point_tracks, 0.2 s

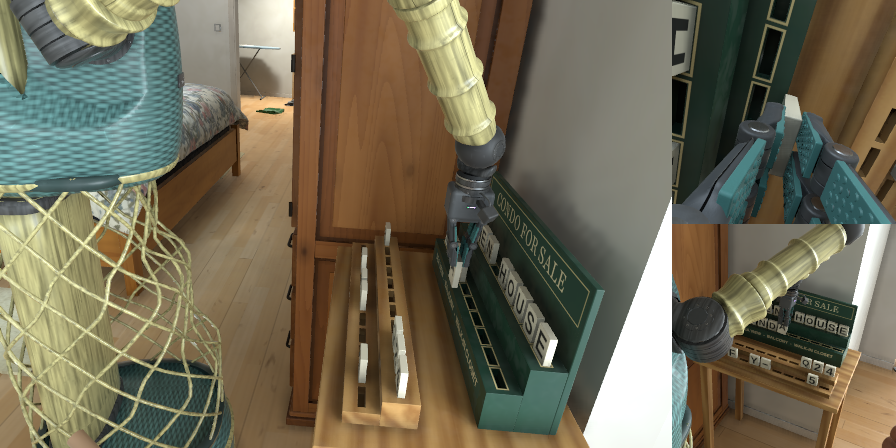R 250 59 938, -4 88 47, -100 -7 4, 12. Base. Camera 581, 6 -91 -40
0: (468.0, 198.9, 0.881)
1: (465.5, 252.7, 0.937)
2: (449.9, 251.7, 0.938)
base: (0.000, 0.000, 0.000)

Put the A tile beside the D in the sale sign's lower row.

0: (479.0, 203.5, 0.886)
1: (475.7, 256.5, 0.942)
2: (461.5, 255.7, 0.944)
